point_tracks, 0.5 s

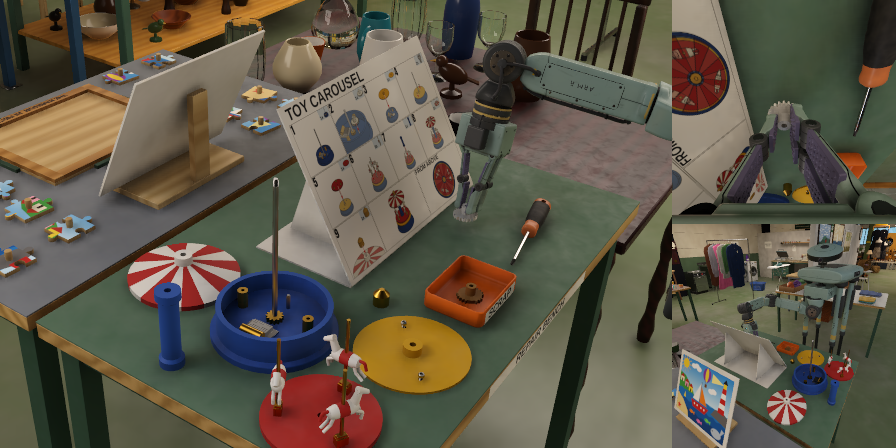R 230 -41 1581, -20 93 31, 81 34 -48, 15. Base. Camera 835, 4 -85 -52
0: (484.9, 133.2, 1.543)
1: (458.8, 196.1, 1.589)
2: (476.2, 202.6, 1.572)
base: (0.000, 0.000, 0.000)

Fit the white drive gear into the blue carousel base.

0: (453.9, 136.0, 1.463)
1: (429.0, 202.9, 1.507)
2: (444.1, 208.6, 1.493)
